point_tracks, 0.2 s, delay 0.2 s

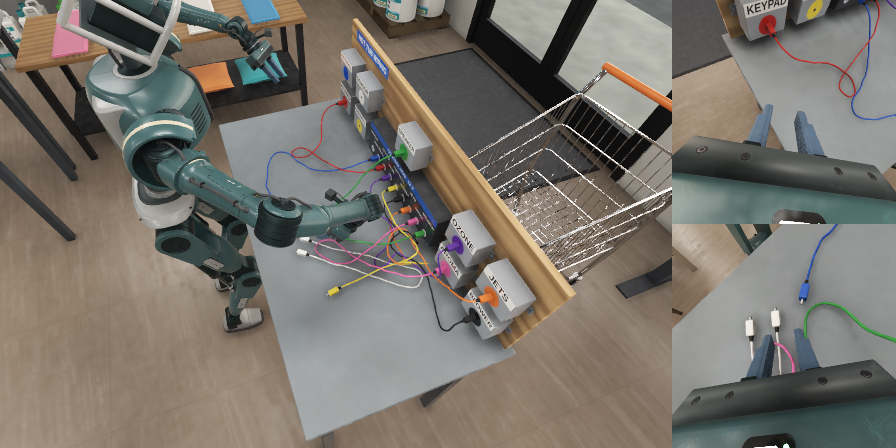R -42 19 1119, -63 30 72, 25 -79 55, 29. L -218 -553 1399, 61 62 50, -34 77 -54, 32. Base. Camera 1824, 1 -58 -82
0: (346.9, 216.9, 1.033)
1: (318.6, 235.9, 1.106)
2: (323.1, 222.9, 1.133)
10: (254.2, 48.4, 1.339)
11: (274.1, 79.6, 1.385)
12: (280.0, 71.9, 1.413)
base: (0.000, 0.000, 0.000)

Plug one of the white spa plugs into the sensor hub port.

0: (344.3, 217.5, 1.034)
1: (316.2, 236.3, 1.107)
2: (320.9, 223.3, 1.134)
10: (254.3, 48.6, 1.341)
11: (274.1, 79.7, 1.387)
12: (280.0, 72.0, 1.415)
